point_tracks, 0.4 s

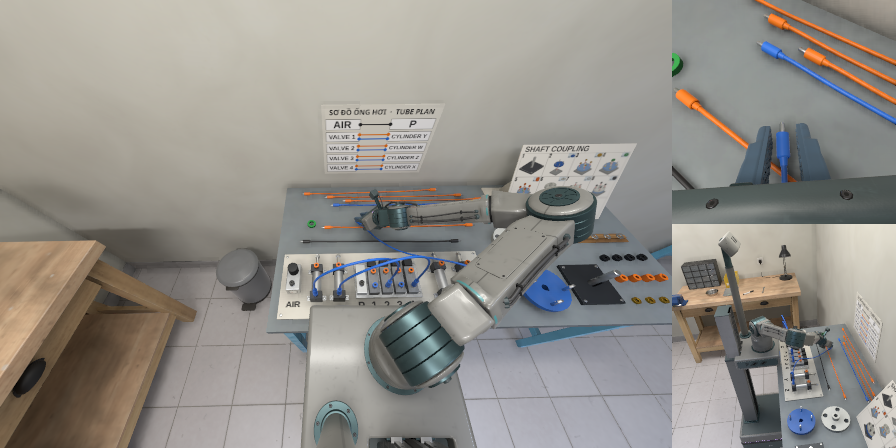R 98 -27 900, -46 -2 89, 75 -55 37, 21. Base. Head 0 54. Camera 760, 0 -58 -81
0: (378.1, 216.0, 0.793)
1: (355.7, 219.0, 0.892)
2: (363.0, 213.5, 0.907)
base: (0.000, 0.000, 0.000)
head: (0.000, 0.949)

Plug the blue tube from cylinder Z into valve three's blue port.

0: (376.3, 221.0, 0.813)
1: (354.7, 223.2, 0.912)
2: (362.0, 217.8, 0.927)
